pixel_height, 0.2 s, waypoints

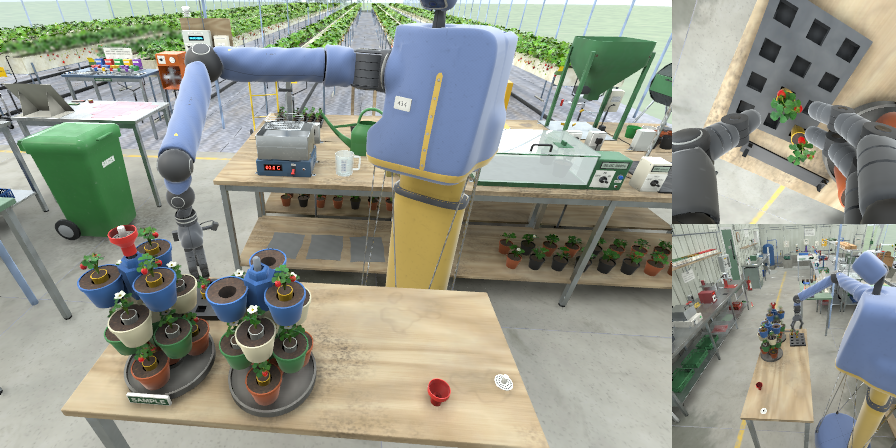R -440 748 893, 0 100 0, 39 0 -92, 51, tips 0 -38 177, 15 36 178, -15 36 178. Base. Camera 895, 0 54 84, 100 -1 0

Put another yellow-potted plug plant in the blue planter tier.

R200271129500500500499t500500500i500500500m500501500 B500500500
